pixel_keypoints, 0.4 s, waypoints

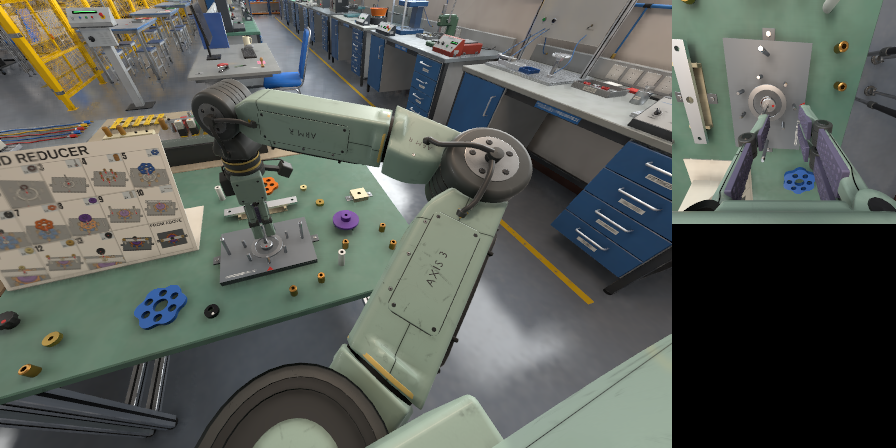R -167 -3 535, -1 69 72, 34 68 -65, 36. Base. Camera 522, 0 -69 -72

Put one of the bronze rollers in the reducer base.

R441513436447555446455584446 B500500500
